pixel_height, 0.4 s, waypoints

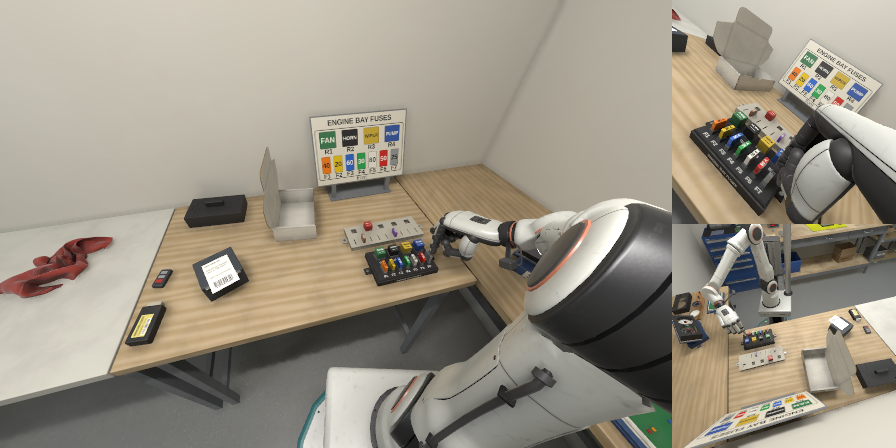R 311 545 449, -23 96 16, -53 -26 81, 0, tips 30 63 114, 24 68 177, 9 62 106, -15 57 94, -31 55 85. Base. Camera 641, 0 69 72, 100 0 0

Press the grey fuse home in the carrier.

R432252079500500500500t500500499i500500501m500500500r500500500l500500500
